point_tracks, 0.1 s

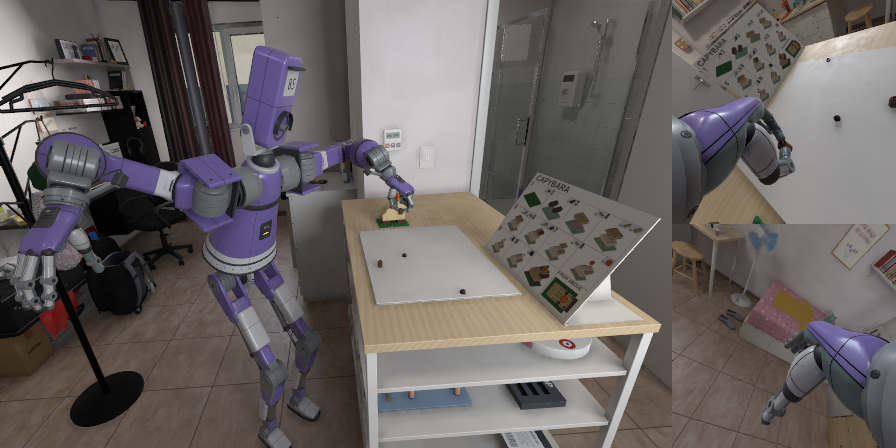R -463 106 581, 6 93 37, -7 38 -92, 96, tips 15 -12 123, 21 106 124, 4 106 125, -13 107 122. L 240 -43 1208, 6 93 37, -82 -17 55, 4, tips 18 -33 106, 18 -58 108, 6 -45 63, -10 -42 56. Base. Camera 553, -6 -92 -38
0: (46.5, 219.6, 0.536)
1: (97.0, 266.4, 0.635)
2: (43.7, 302.4, 0.527)
3: (0.015, -0.012, 0.123)
4: (0.021, 0.106, 0.124)
5: (0.004, 0.106, 0.125)
6: (-0.013, 0.107, 0.122)
10: (400.7, 179.5, 1.163)
11: (397.3, 210.9, 1.214)
12: (403.2, 211.9, 1.201)
13: (0.018, -0.033, 0.106)
14: (0.018, -0.058, 0.108)
15: (0.006, -0.045, 0.063)
16: (-0.010, -0.042, 0.056)
base: (0.000, 0.000, 0.000)

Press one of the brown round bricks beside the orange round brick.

0: (46.3, 219.4, 0.536)
1: (96.8, 266.3, 0.634)
2: (43.4, 302.2, 0.527)
10: (398.8, 169.3, 1.212)
11: (395.9, 199.9, 1.262)
12: (401.0, 200.4, 1.253)
13: (0.019, -0.041, 0.102)
14: (0.020, -0.049, 0.104)
